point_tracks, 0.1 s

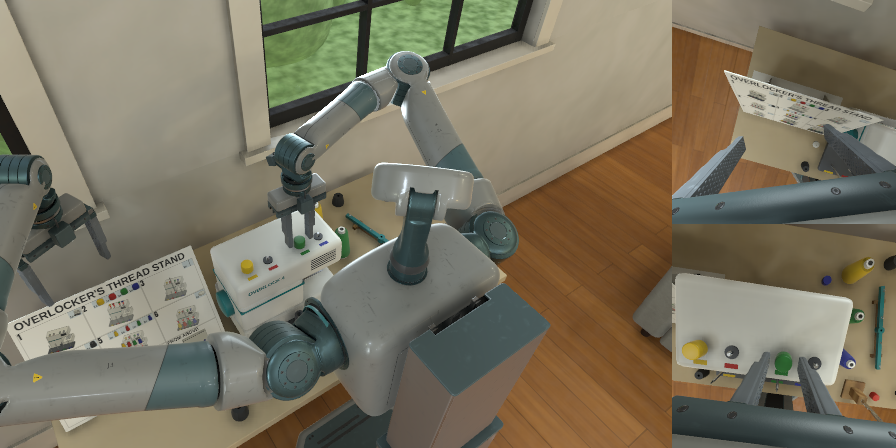R -92 32 1240, -3 69 72, 83 -38 40, 46. L -518 102 1000, -3 69 72, 51 -61 60, 128. Base. Camera 1204, 3 -69 -72
0: (296.6, 201.0, 1.153)
1: (286.5, 241.4, 1.227)
2: (309.3, 230.9, 1.253)
10: (52.7, 233.3, 0.913)
11: (104.7, 250.1, 1.044)
12: (43.2, 299.9, 0.955)
base: (0.000, 0.000, 0.000)

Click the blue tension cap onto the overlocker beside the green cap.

0: (292.0, 184.6, 1.151)
1: (281.7, 225.3, 1.226)
2: (305.7, 216.6, 1.249)
10: (52.8, 233.3, 0.913)
11: (104.7, 250.1, 1.045)
12: (43.3, 299.9, 0.955)
